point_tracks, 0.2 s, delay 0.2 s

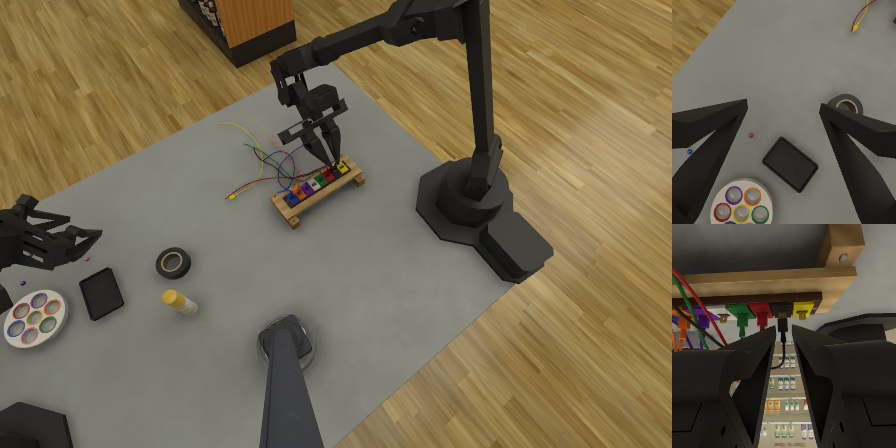R -6 -132 711, 45 84 31, 79 -54 28, 15. L -438 8 576, 19 -10 98, 93 34 -14, 66. Camera 647, 0 -44 -90
0: (304.9, 106.6, 0.674)
1: (325.7, 164.3, 0.706)
2: (338.8, 156.4, 0.716)
10: (-4.3, 238.1, 0.459)
11: (98.9, 236.3, 0.570)
12: (57.5, 219.2, 0.582)

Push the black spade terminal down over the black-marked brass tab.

0: (311.4, 105.3, 0.639)
1: (327.0, 164.9, 0.697)
2: (340.2, 156.7, 0.706)
10: (-4.4, 238.1, 0.458)
11: (98.8, 236.3, 0.570)
12: (57.3, 219.1, 0.582)
